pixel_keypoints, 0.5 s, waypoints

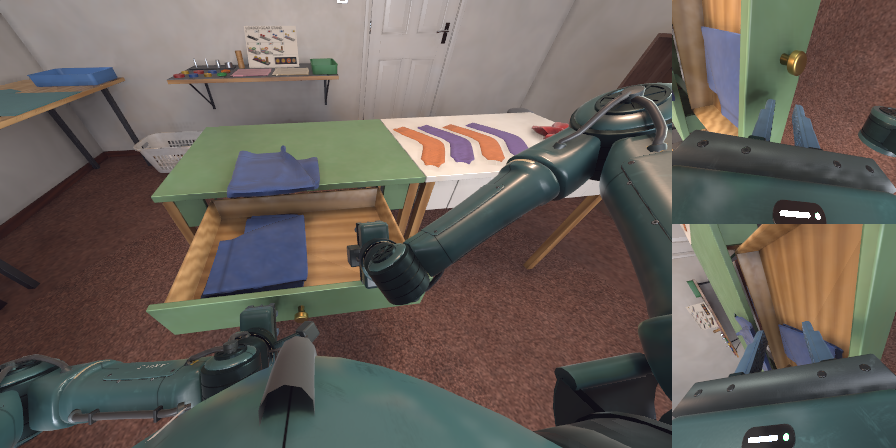R 56 43 495, -11 -10 99, 9 99 11, 50. L -131 205 461, -7 12 99, 9 99 -12, 25. Base. Head -9 43. Camera 551, 0 -73 -68

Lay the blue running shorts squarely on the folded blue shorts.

R534528548519489535521533537 L409611404430633403429589431 B500500500
